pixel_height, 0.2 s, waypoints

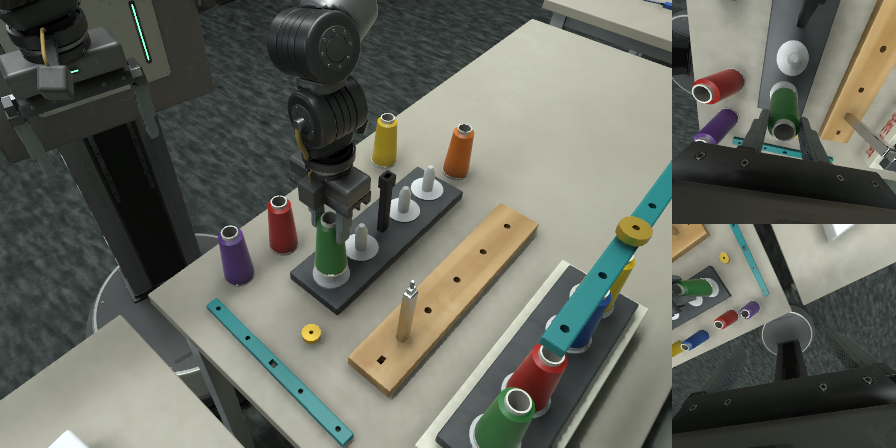R -276 383 468, 0 100 0, -82 0 -57, 110. L -11 573 509, 0 100 0, 74 0 -68, 39. Base. Camera 715, 0 75 67, 100 0 0

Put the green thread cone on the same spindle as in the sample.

R099143332 L329234122500500500489 B500500500
